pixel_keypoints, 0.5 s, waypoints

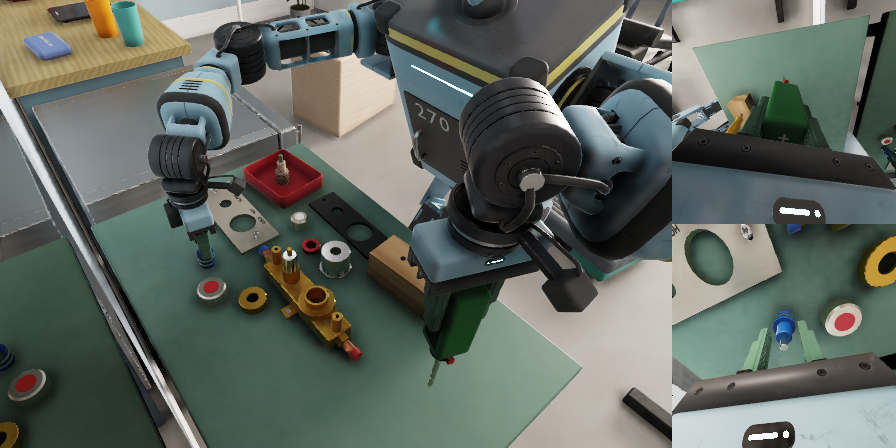R -258 41 849, -2 71 70, 47 63 -62, 38. L 125 91 456, -1 72 70, -96 19 -21, 42. Base. Camera 1517, 2 -72 -69

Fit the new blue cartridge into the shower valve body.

R354459501365522491369537511 L646507499596636502639620496 B500500500
